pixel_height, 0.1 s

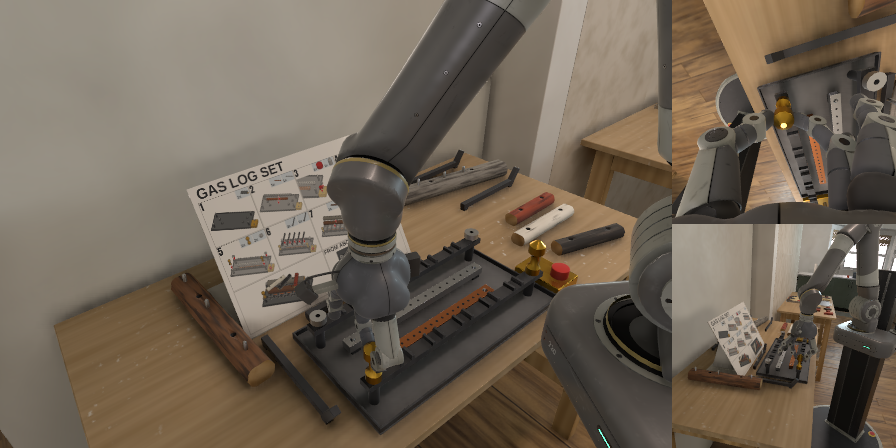R 25 515 471, 0 100 1, -30 -1 96, 21, tips 0 -24 175, 30 94 176, 0 21 177, -30 98 176. Base. Camera 644, -3 54 84, 100 6 0

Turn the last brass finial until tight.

R372346130499512499485t500539478i500501500m500446462r500500500 B500500500
